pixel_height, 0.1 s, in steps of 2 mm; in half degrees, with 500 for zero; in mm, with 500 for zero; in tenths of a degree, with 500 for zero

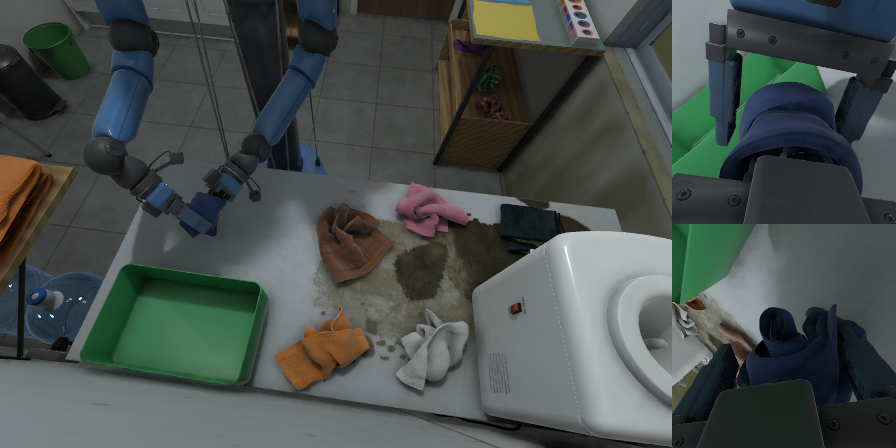R -317 670 346, 58 77 -25, -56 61 57, 94. L -319 660 354, -58 20 -79, -56 60 57, 10. Base. Camera 1540, 2 89 46, 100 -2 0

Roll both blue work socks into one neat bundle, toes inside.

R198221435500500500496 L196216440500500500495 B500500500
